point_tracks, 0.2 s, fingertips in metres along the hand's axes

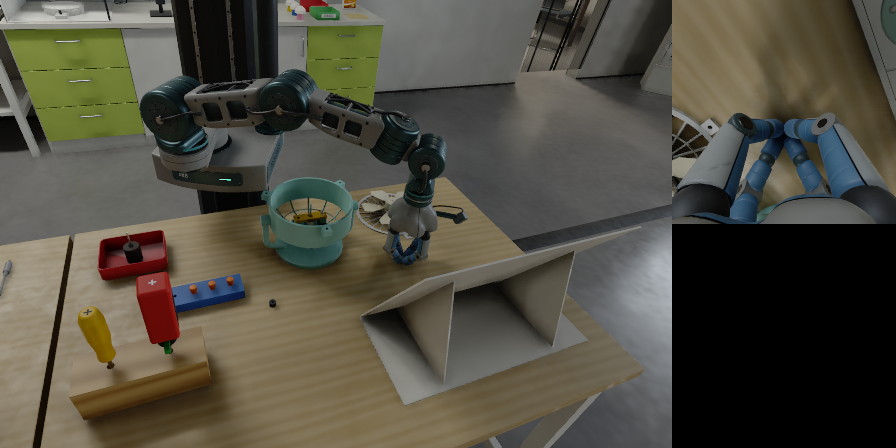R 157 72 945, -8 77 63, -85 28 -45, 8, tips 0 -13 157, 14 0 157, 0 13 157, -14 0 158. Base. Camera 654, 8 -78 -62
0: (412.5, 213.4, 0.870)
1: (407.0, 252.2, 0.951)
2: (397.8, 256.0, 0.939)
3 thumb: (0.000, -0.013, 0.157)
4 index: (0.014, 0.000, 0.157)
5 middle: (0.000, 0.013, 0.157)
6 ring: (-0.014, 0.000, 0.158)
base: (0.000, 0.000, 0.000)

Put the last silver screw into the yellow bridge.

0: (419.2, 212.8, 0.875)
1: (412.7, 251.1, 0.958)
2: (404.4, 255.6, 0.943)
3 thumb: (0.000, -0.014, 0.158)
4 index: (0.014, 0.000, 0.158)
